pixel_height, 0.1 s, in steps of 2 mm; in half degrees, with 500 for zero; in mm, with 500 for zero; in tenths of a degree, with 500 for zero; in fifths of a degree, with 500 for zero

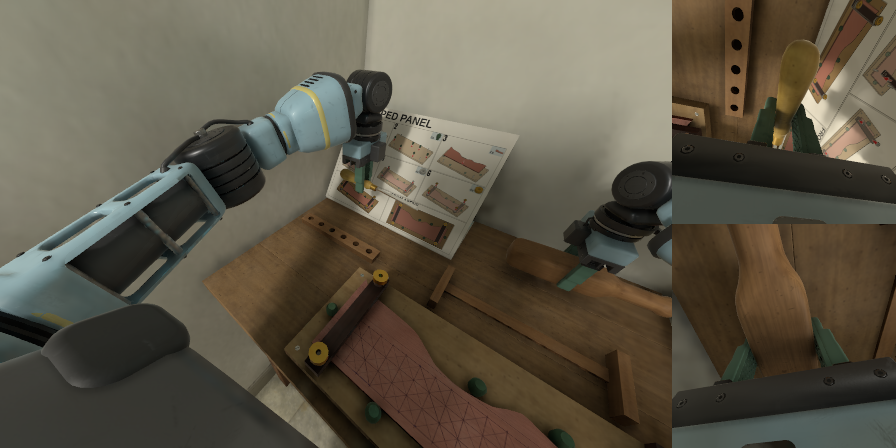R 475 381 283, 0 100 0, -56 0 -83, 57. L 69 302 495, 3 100 -3, 63 0 77, 19. Base. Head 29 41. Camera 1233, 0 66 75, 100 0 0

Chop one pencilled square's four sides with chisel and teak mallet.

R557277416500500500490 L362184466500500500481 B500500500 E500500
